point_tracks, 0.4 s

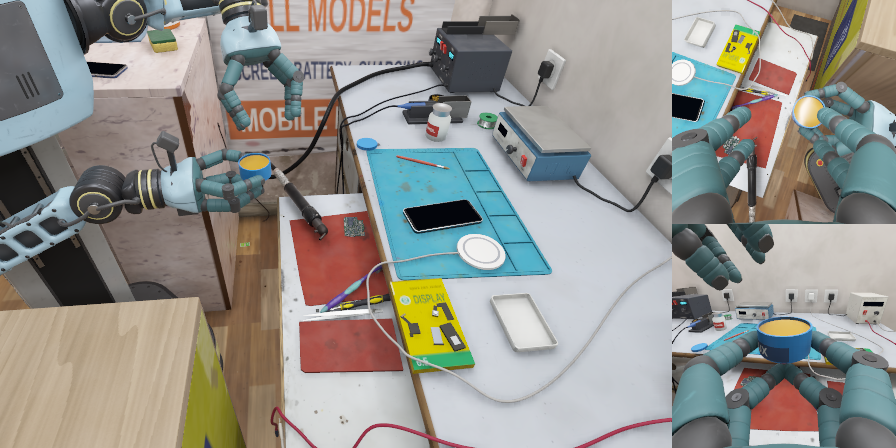R -129 -70 640, 97 -12 22, 24 67 -71, 39, tips 19 -27 130, 19 29 131, -19 5 130, -19 -4 130. L -104 -165 615, 22 96 19, -90 27 -33, 61, tips 19 39 131, 19 -39 131, -19 -39 131, -19 39 131. Camera 637, 4 -73 -68
0: (172.5, 186.3, 0.614)
1: (251.1, 167.8, 0.661)
2: (255.0, 189.9, 0.619)
3: (0.019, -0.027, 0.130)
4: (0.019, 0.029, 0.131)
5: (-0.019, 0.005, 0.130)
6: (-0.019, -0.004, 0.130)
10: (245.8, 30.6, 0.592)
11: (240.1, 118.7, 0.602)
12: (291.8, 108.8, 0.628)
13: (0.019, 0.039, 0.131)
14: (0.019, -0.039, 0.131)
15: (-0.019, -0.039, 0.131)
16: (-0.019, 0.039, 0.131)

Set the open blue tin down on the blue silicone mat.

0: (172.1, 186.3, 0.613)
1: (251.2, 170.5, 0.655)
2: (254.1, 187.0, 0.624)
3: (0.019, 0.011, 0.113)
4: (0.018, -0.025, 0.089)
5: (-0.019, -0.039, 0.082)
6: (-0.019, 0.040, 0.082)
10: (232.5, 68.5, 0.577)
11: (226.8, 157.8, 0.584)
12: (279.1, 146.9, 0.610)
14: (0.019, -0.037, 0.131)
15: (-0.019, -0.037, 0.131)
